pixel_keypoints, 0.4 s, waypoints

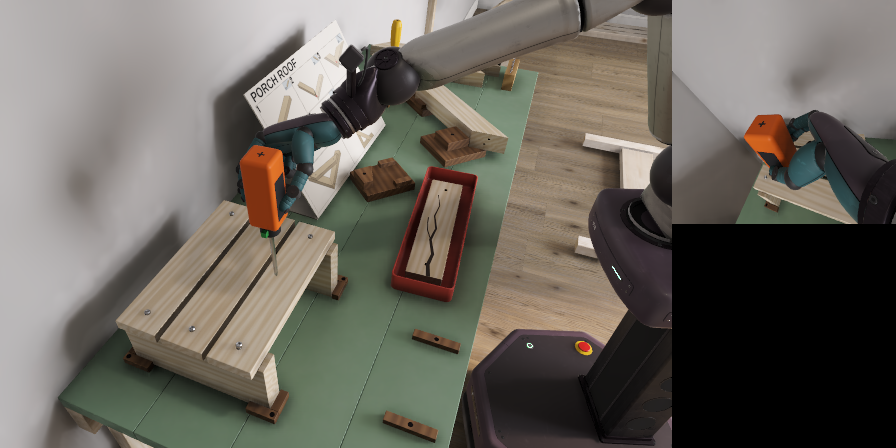R -92 -35 657, -28 94 -17, -94 -23 26, 36, tips 16 20 125, 23 70 125, 6 71 125, -10 43 56, -22 42 51. Base. Camera 721, 0 -74 -67

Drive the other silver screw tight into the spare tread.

R437368426419507425390494421t504533490i499483495m500485495r500499500l500500500
